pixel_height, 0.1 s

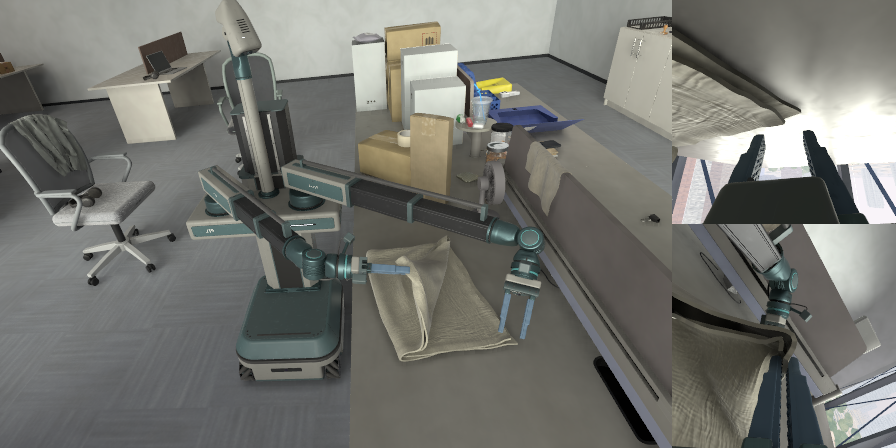R 109 675 822, 99 10 -11, 1 -78 -63, 5. L 358 807 714, -37 65 -66, 90 7 -42, 39. Camera 848, -6 53 85, 99 10 0

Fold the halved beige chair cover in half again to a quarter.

R395265183499494495495 L510330040500501501500
